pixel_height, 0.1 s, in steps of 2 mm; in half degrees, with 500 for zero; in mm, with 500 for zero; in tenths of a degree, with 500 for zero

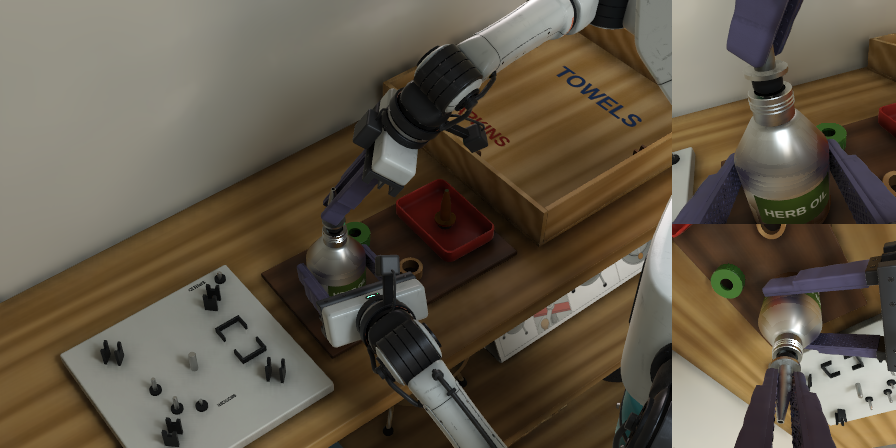R -32 1022 1009, -52 85 6, -12 0 -99, 13. L -35 1136 1011, -34 37 86, 93 0 37, 79. Base. Camera 2013, -2 72 69, 100 3 0

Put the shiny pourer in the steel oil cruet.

R334210493500500501487 L334264439500500500490 B500500500
